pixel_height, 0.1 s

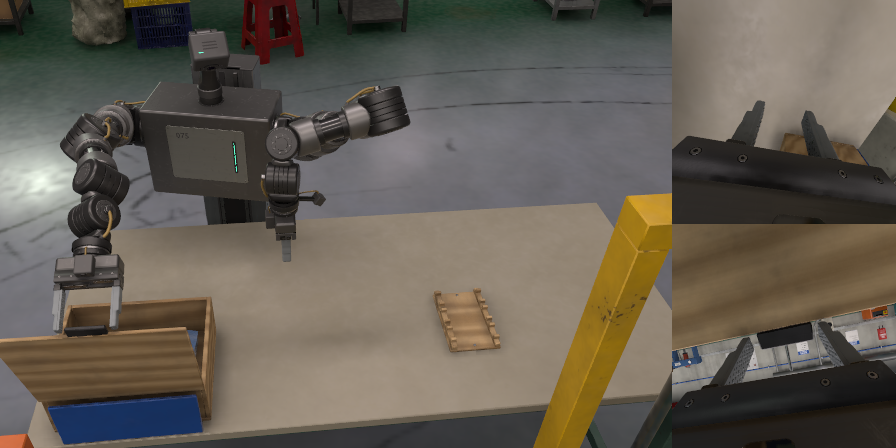R -425 853 768, 10 43 -90, 99 0 11, 84. L -106 1038 1184, 0 100 -1, 11 -1 -99, 49. Base. Camera 1259, 1 63 78, 100 -1 0

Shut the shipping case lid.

R084326404500500499500 L285248221 B500500500
